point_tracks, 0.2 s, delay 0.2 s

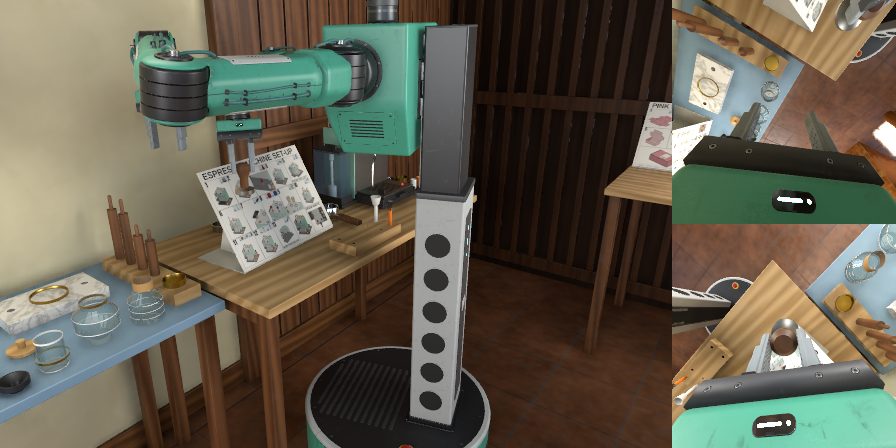R -236 -142 1327, 9 99 10, -97 11 -23, 35. L -383 -182 1192, 2 93 36, 93 11 -34, 64. Base. Camera 628, -2 -94 -35
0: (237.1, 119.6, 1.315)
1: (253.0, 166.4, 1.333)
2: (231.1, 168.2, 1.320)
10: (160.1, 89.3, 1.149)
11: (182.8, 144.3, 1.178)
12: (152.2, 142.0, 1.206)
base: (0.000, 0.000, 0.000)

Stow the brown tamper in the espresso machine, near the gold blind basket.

0: (239.0, 79.0, 1.324)
1: (247.8, 126.5, 1.339)
2: (239.9, 127.0, 1.334)
10: (160.1, 89.2, 1.149)
11: (182.7, 144.2, 1.178)
12: (152.1, 142.0, 1.206)
base: (0.000, 0.000, 0.001)
